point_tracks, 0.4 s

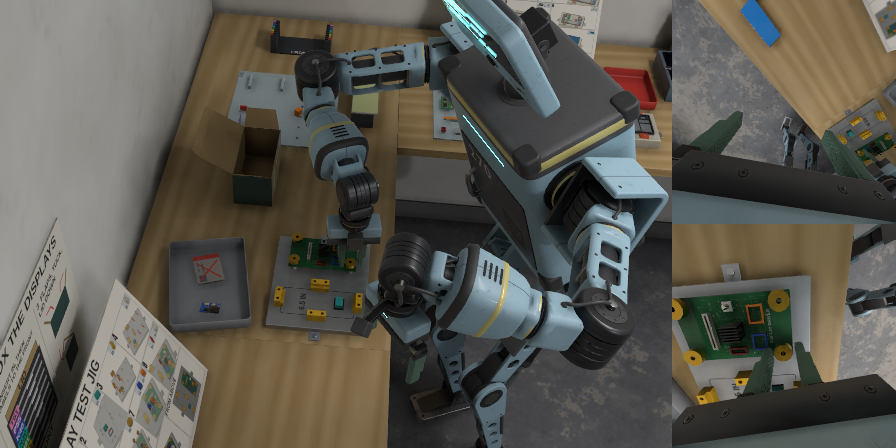R 33 79 1865, -5 70 71, 100 -2 9, 30. L 90 205 1388, -5 70 71, -53 -62 58, 110. Base. Camera 1430, 5 -70 -71
0: (353.4, 220.5, 1.779)
1: (338.6, 259.2, 1.863)
2: (361.3, 258.6, 1.867)
10: (397.6, 301.6, 1.302)
11: (368.3, 320.8, 1.425)
12: (413.5, 377.1, 1.350)
base: (0.000, 0.000, 0.000)

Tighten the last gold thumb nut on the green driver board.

0: (353.2, 220.3, 1.780)
1: (345.9, 256.7, 1.869)
2: (353.7, 260.6, 1.862)
